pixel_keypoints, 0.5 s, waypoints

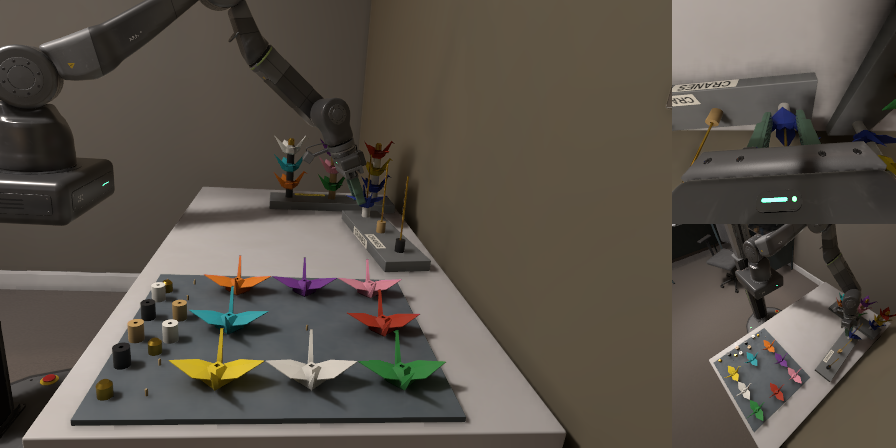R 57 -69 1224, 31 87 37, -23 -31 92, 34. Base. Camera 381, 7 -95 -31

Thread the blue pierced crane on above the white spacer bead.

R507395500525464495518454506 B500500500
